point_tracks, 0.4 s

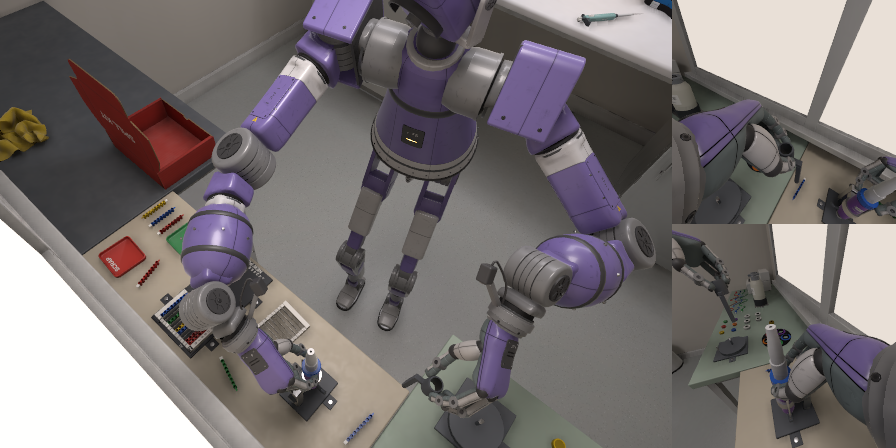R -49 258 753, 57 27 78, 33 80 -51, 17, tips 15 25 125, 15 70 125, 6 43 69, -10 40 61. L 154 246 635, -68 46 57, -10 -83 55, 20, tips 15 -29 124, 21 -64 125, 4 -64 125, -12 -60 122. Base. Camera 1737, 4 -55 -83
0: (261.5, 365.0, 0.660)
1: (305.1, 355.3, 0.763)
2: (311.0, 375.0, 0.744)
3: (0.015, 0.025, 0.125)
4: (0.015, 0.070, 0.125)
5: (0.006, 0.043, 0.069)
6: (-0.010, 0.040, 0.061)
10: (507.2, 361.9, 0.567)
11: (432.3, 369.6, 0.646)
12: (438.5, 397.0, 0.624)
13: (0.015, -0.029, 0.124)
14: (0.021, -0.064, 0.125)
15: (0.004, -0.064, 0.125)
16: (-0.012, -0.060, 0.122)
base: (0.000, 0.000, 0.000)

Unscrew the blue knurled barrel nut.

0: (261.0, 356.0, 0.667)
1: (306.9, 353.5, 0.765)
2: (309.4, 376.3, 0.743)
3: (0.015, 0.022, 0.125)
4: (0.015, 0.073, 0.125)
5: (0.006, 0.043, 0.071)
6: (-0.010, 0.040, 0.063)
10: (507.2, 361.9, 0.567)
11: (433.4, 374.5, 0.642)
12: (437.3, 391.6, 0.628)
13: (0.018, -0.039, 0.122)
14: (0.020, -0.057, 0.123)
15: (0.005, -0.062, 0.125)
